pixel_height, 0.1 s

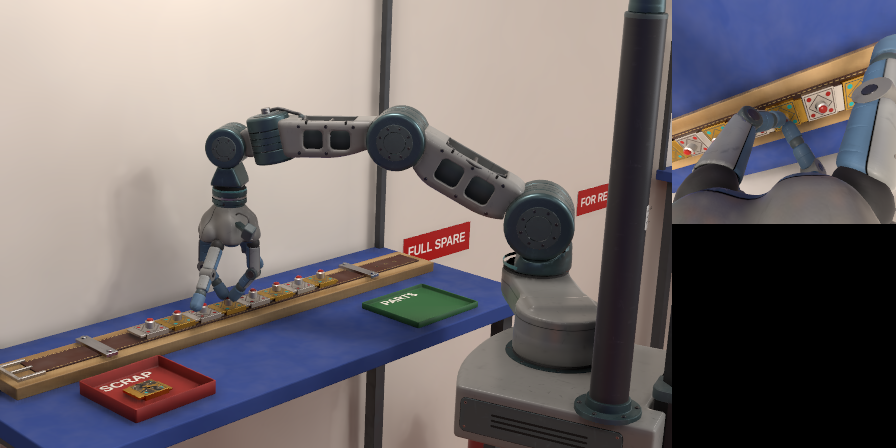R -174 645 1860, -1 100 0, -94 -1 35, 0, tips 0 -10 157, 124 0 138, 0 9 157, -124 0 138. Base. Camera 703, 1 27 96, 100 -2 0

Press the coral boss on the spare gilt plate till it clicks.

R228298043500500499503t500500501i500500500m500504502r501500500 B500500500
